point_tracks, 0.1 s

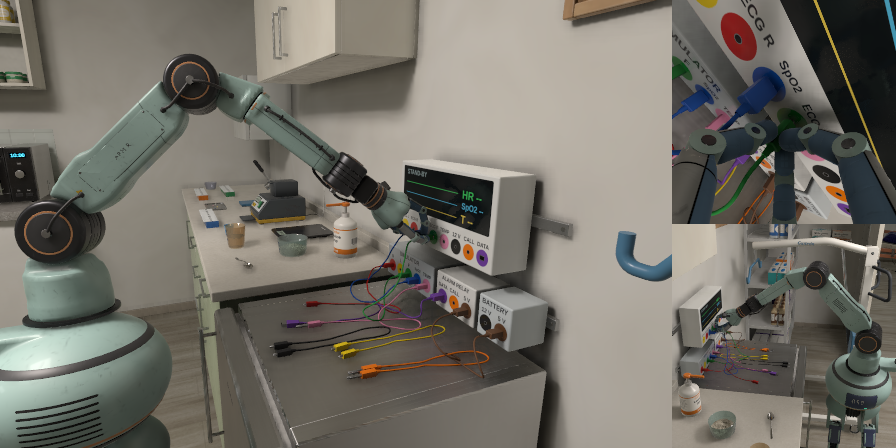R 207 22 1005, 75 51 42, 59 -23 -78, 8, tips 0 -15 146, 4 2 140, -14 9 146. Base. Camera 483, 0 -97 -24
0: (386.5, 205.8, 0.955)
1: (417.4, 233.5, 1.016)
2: (426.1, 231.0, 0.994)
3: (0.000, -0.015, 0.146)
4: (0.004, 0.002, 0.140)
5: (-0.014, 0.009, 0.146)
base: (0.000, 0.000, 0.000)

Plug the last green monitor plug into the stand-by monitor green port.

0: (386.7, 205.9, 0.955)
1: (416.6, 233.8, 1.019)
2: (427.2, 230.8, 0.992)
3: (0.000, -0.017, 0.146)
4: (0.007, 0.004, 0.141)
5: (-0.016, 0.009, 0.146)
